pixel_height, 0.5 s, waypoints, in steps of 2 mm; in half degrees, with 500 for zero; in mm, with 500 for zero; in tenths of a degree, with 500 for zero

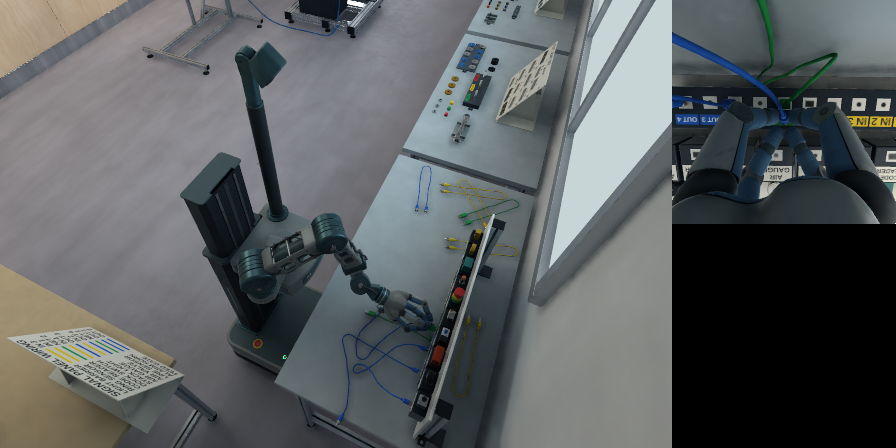R 295 1294 536, 86 30 -41, 50 -66 56, 16, tips 0 -20 157, 20 0 158, 0 15 155, -14 0 155. Base. Camera 1385, -1 81 59, 100 1 0

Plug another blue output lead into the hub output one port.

R419326046514508526497t500503499i494500498m500500500r501500500 B500500500
